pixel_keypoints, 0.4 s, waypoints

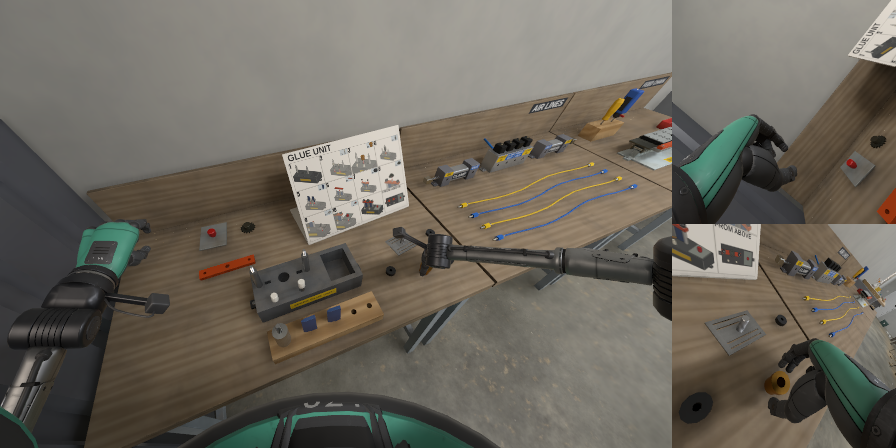R 274 124 733, 0 68 73, 61 -58 54, 48, tips 15 15 124, 24 78 125, 6 78 125, -10 40 66, -21 39 59. L -399 33 511, -29 0 96, -4 100 -2, 13, tips 15 -27 125, 15 -67 125, 6 -43 74, -10 -40 66, -21 -39 60. Base. Head -2 47. Camera 657, 0 -68 -74

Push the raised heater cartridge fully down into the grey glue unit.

R602522500586570505593551496t500506500i500492500m500492500r500500499l500500499 L276528500309536500310508500t500500500i500500500m500500500l500501500 B500500500
